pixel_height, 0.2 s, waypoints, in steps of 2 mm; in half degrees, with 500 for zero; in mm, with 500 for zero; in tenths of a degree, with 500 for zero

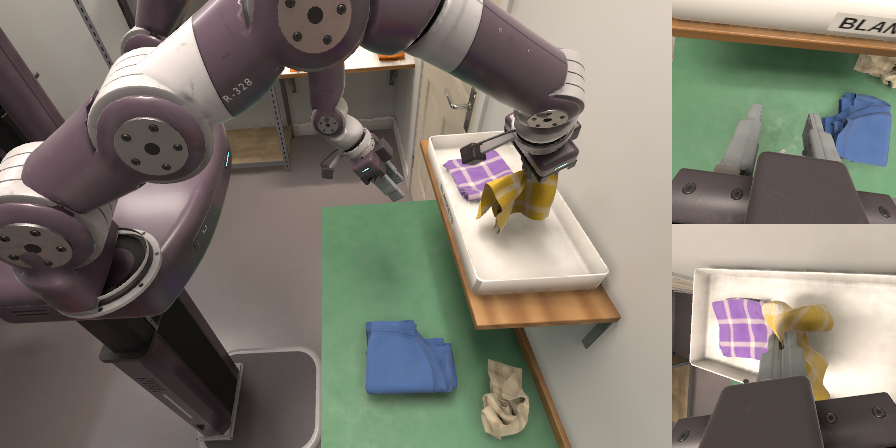R 290 392 467, 35 83 43, 33 32 -89, 3. L 93 550 615, 59 81 -5, -9 0 -100, 42. Base. Camera 1653, -5 73 68, 100 7 0

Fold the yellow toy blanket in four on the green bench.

R530178620500500501499 L395186551 B500500500
